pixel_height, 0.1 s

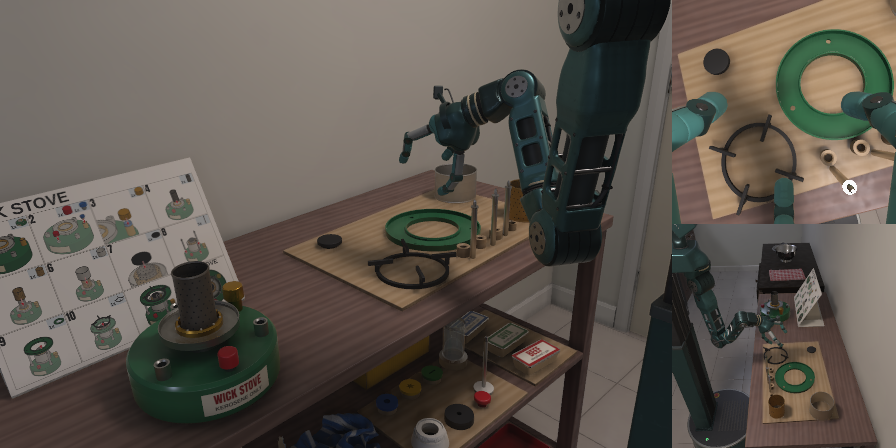R 175 346 1103, -31 82 49, 92 38 -4, 100, tips 0 -59 153, 51 29 152, -50 29 152. Base. Camera 557, -2 39 92, 100 6 0

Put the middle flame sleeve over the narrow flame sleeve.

R448159212501514500501t500500500i500500500m500500500 B500500500
